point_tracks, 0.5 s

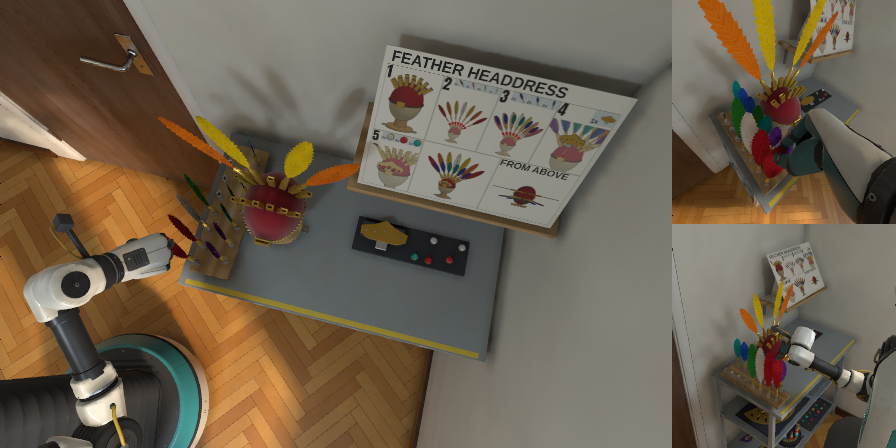R -370 33 900, -11 -13 99, 96 -28 7, 0, tips 15 37 125, 17 50 125, 6 44 64, -10 41 57, -21 40 52. Base. Camera 1171, 1 -28 -96
0: (140.0, 249.7, 0.782)
1: (154.8, 240.0, 0.899)
2: (164.2, 237.3, 0.901)
3: (0.015, 0.037, 0.125)
4: (0.017, 0.050, 0.125)
5: (0.006, 0.044, 0.064)
6: (-0.010, 0.041, 0.057)
7: (-0.021, 0.040, 0.052)
base: (0.000, 0.000, 0.000)

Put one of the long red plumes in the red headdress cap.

0: (128.5, 236.4, 0.747)
1: (143.3, 227.5, 0.864)
2: (153.0, 224.4, 0.866)
3: (0.017, 0.049, 0.121)
4: (0.018, 0.043, 0.122)
5: (0.006, 0.045, 0.062)
6: (-0.011, 0.042, 0.056)
7: (-0.021, 0.041, 0.052)
